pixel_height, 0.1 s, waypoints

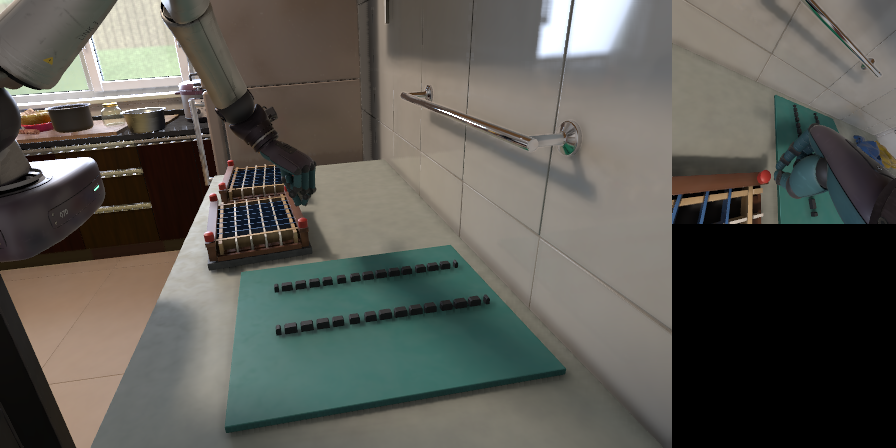R -93 308 848, 2 100 1, 96 -1 -29, 0, tips 14 38 124, 17 52 125, 7 43 70, -10 40 62, -21 39 56. Base. Camera 437, -3 40 92, 100 6 0

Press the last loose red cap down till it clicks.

R291178189499500501529t501477500i498526500m500500504r500500504l500500503 B500500500
